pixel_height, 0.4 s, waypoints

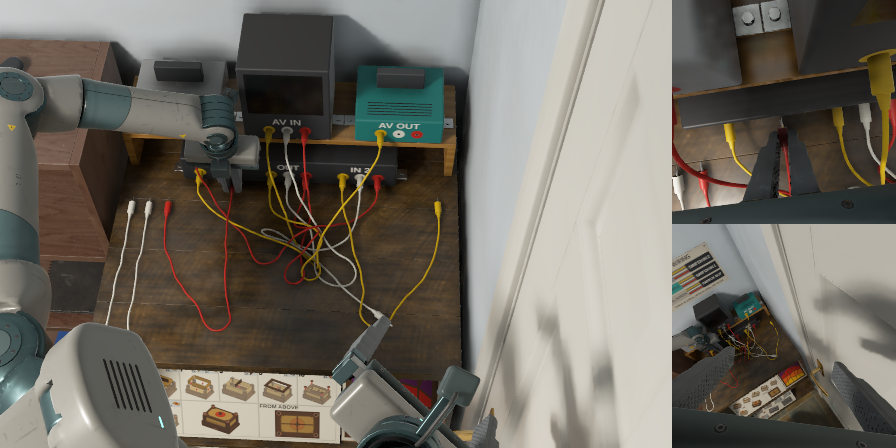R 81 850 390, 22 69 69, 73 36 -58, 128. L -219 1493 1096, 1 98 20, 100 0 -6, 11. Base. Camera 1527, -1 83 56, 100 1 0

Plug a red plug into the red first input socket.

R430379677 L232180034500500500489 B500500500
